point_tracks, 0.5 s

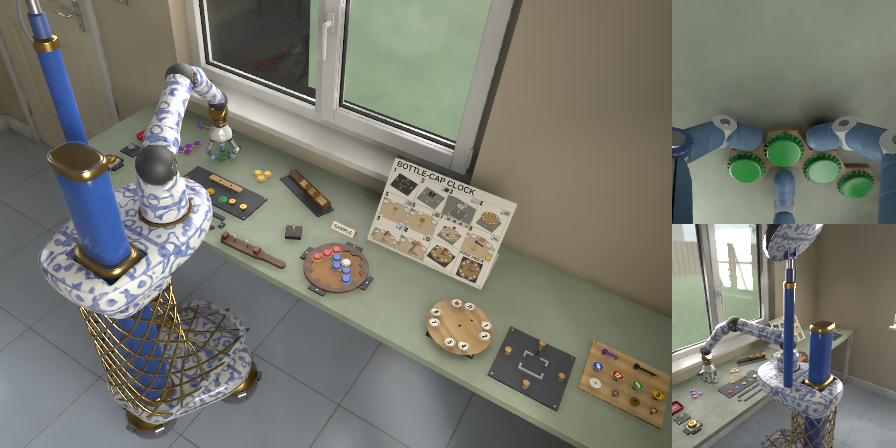R -457 -277 2220, -6 73 68, 76 -41 50, 40, tips 0 -28 132, 24 14 132, -24 14 133. Base. Camera 1352, 6 -73 -69
0: (219.4, 129.2, 2.138)
1: (215.5, 157.0, 2.205)
2: (228.4, 151.9, 2.235)
3: (0.000, -0.028, 0.132)
4: (0.024, 0.014, 0.132)
5: (-0.024, 0.014, 0.133)
base: (0.000, 0.000, 0.000)

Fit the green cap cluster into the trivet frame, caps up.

0: (219.5, 129.2, 2.138)
1: (218.3, 155.9, 2.211)
2: (225.7, 152.9, 2.228)
3: (0.000, -0.021, 0.132)
4: (0.018, 0.011, 0.132)
5: (-0.018, 0.010, 0.133)
